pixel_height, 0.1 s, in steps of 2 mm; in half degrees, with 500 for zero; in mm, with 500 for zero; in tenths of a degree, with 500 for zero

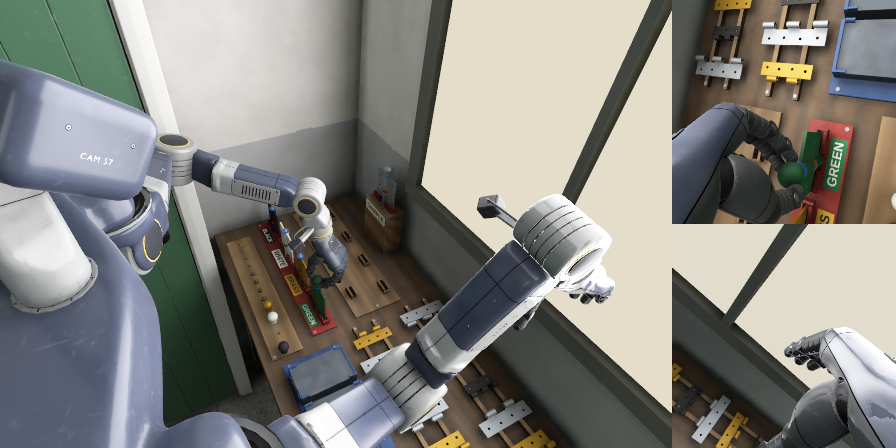R 314 490 377, 0 100 0, 83 0 55, 96, tips 15 -12 123, 21 106 124, 4 106 125, -13 107 122, -28 104 102. L -44 761 664, -39 91 13, -86 -41 29, 19, tips 15 -29 124, 24 -63 125, 6 -63 125, -10 -43 56, -22 -41 51. Base. Camera 1749, 0 66 75, 100 0 0

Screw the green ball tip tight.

R545303629t500500500 L317278494500558500485t500486496i499506498m499506498r500501500l501501501 B500500500
